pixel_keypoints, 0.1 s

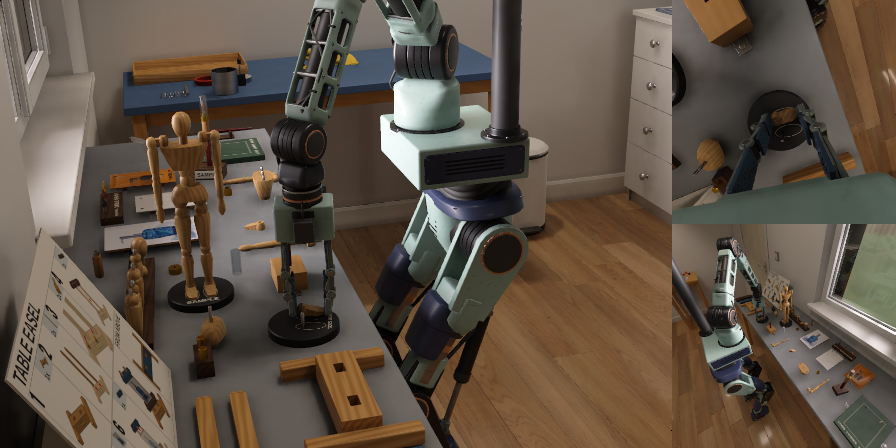R -43 130 1506, 5 92 38, 100 -5 -1, 45. Base. Camera 723, -5 -93 -37

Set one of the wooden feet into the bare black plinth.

R469519501457618501489615501 B500500500
